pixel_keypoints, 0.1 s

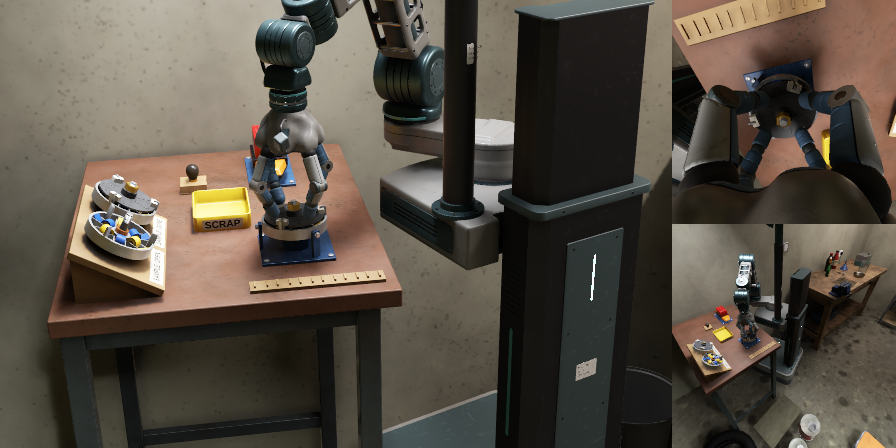R -70 -37 1671, 3 92 40, -65 -29 71, 57, tips 0 -39 158, 39 0 158, 0 36 157, -39 0 157. Base. Camera 714, -3 -92 -40

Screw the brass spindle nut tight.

R453360500472476499441455502t500500500i500500500m500507501r500500500 B500500500
